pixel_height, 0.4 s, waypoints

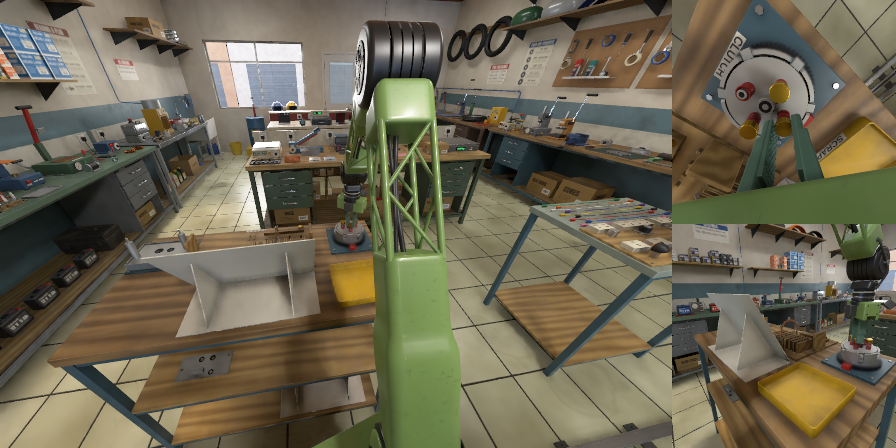R 65 528 814, 0 100 0, 89 0 -45, 19. Base. Head -22 32. Camera 623, 0 54 84, 100 0 0

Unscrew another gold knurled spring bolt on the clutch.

R350225095499424500481 B500500500
